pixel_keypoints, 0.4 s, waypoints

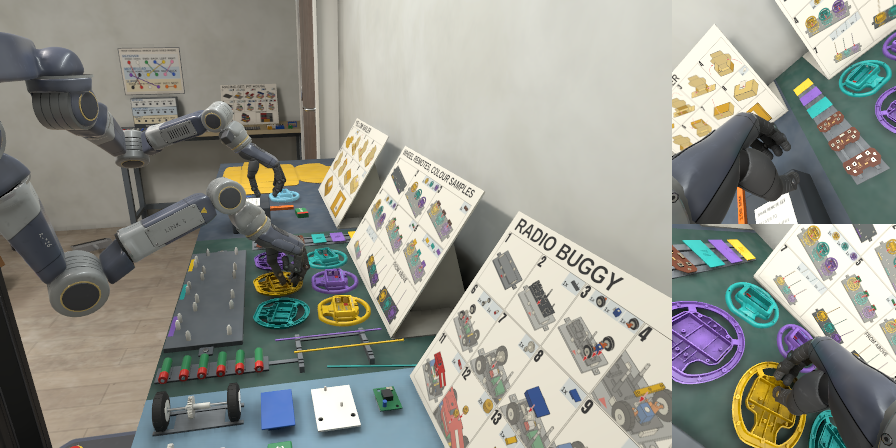R -107 120 1008, 2 94 34, 95 -13 29, 6, tips 15 38 124, 24 58 125, 6 59 125, -10 40 61, -20 39 55. L -193 -89 1273, 1 94 34, -99 7 -15, 31, tips 15 -24 124, 21 -69 125, 4 -70 125, -12 -70 122, -27 -73 109. Base. Camera 473, -2 -94 -34

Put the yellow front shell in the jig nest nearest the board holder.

R448500499446578500455576498t501514495i498492497m500496498r500501497l500500498 L427387500423452501438450500t500500500i500500500m500500500r500500500l500500500 B500500500
